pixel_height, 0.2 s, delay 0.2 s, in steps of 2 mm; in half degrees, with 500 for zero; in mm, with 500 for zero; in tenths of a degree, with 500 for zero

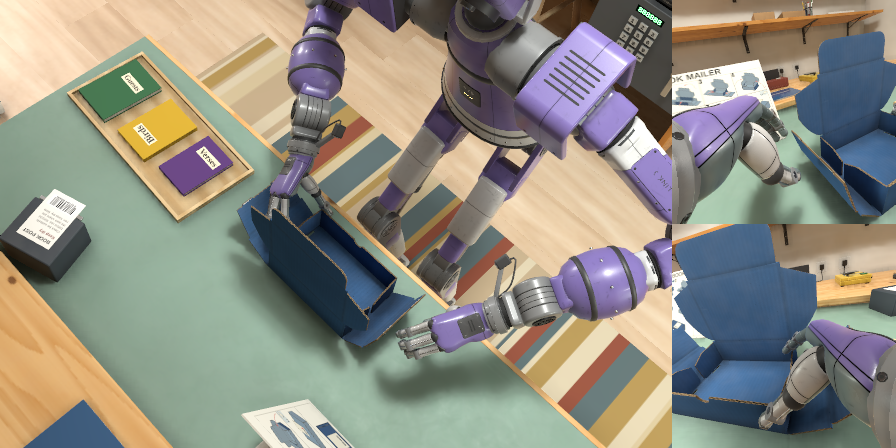R 41 1367 778, 36 70 -62, -77 -15 -62, 96, tips 16 -11 123, 21 95 126, 12 109 122, -12 92 121. L 241 1306 534, -51 84 19, 76 34 55, 52, tips 15 -13 124, 21 -80 125, 4 -80 125, -13 -80 122. Base. Camera 2167, 6 87 50, 100 -7 0

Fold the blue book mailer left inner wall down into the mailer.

R306225394505500496487t500501500m492489503r500500500 L421342419510486508501t500500500i500500500m501500500r500500500 B500500500
